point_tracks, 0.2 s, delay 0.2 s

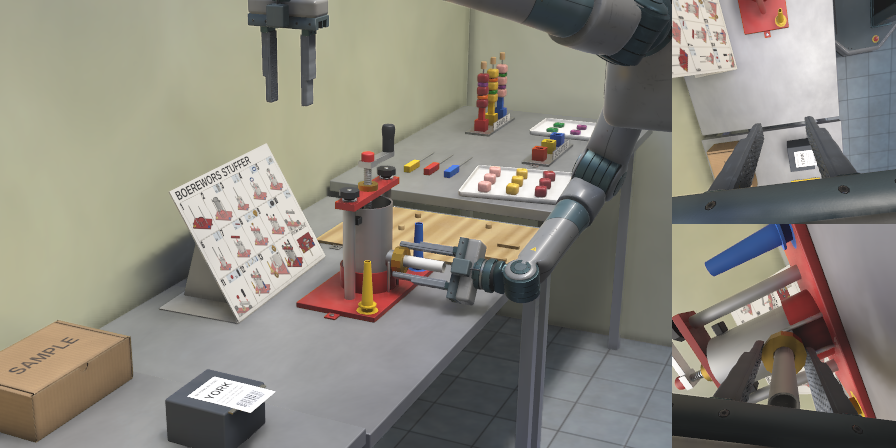R 141 77 2298, -89 -14 43, -24 95 -19, 55. L -79 -216 1853, 0 95 33, 89 14 -43, 57. Camera 884, 0 -95 -32
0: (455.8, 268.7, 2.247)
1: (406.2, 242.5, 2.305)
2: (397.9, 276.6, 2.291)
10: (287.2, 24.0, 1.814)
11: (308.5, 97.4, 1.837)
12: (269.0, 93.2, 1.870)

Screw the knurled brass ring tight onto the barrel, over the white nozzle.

0: (456.4, 268.4, 2.246)
1: (407.4, 239.8, 2.306)
2: (397.7, 278.8, 2.289)
10: (287.6, 23.8, 1.814)
11: (308.8, 97.2, 1.837)
12: (269.3, 92.9, 1.870)
